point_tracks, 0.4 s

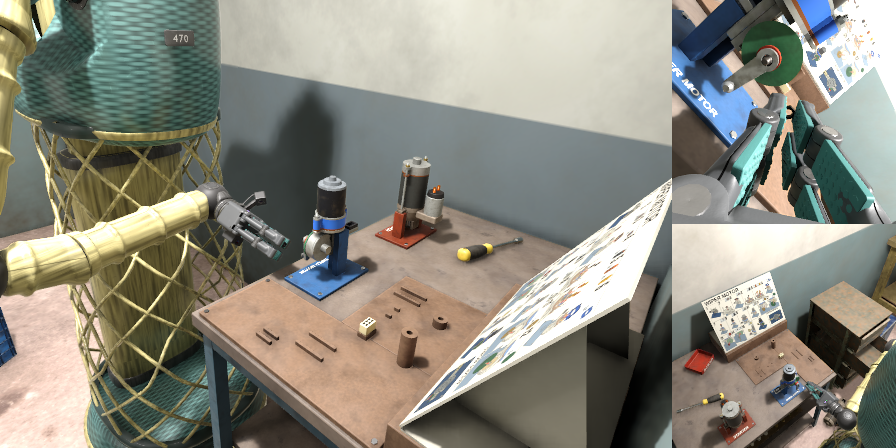R -125 46 872, 74 44 -52, -42 -31 -85, 9. Base. Camera 490, 6 -90 -43
0: (239.1, 220.0, 0.934)
1: (278.4, 246.9, 0.884)
2: (270.9, 243.1, 0.859)
base: (0.000, 0.000, 0.000)

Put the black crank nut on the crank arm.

0: (253.6, 219.4, 0.968)
1: (292.2, 239.2, 0.908)
2: (287.1, 236.1, 0.892)
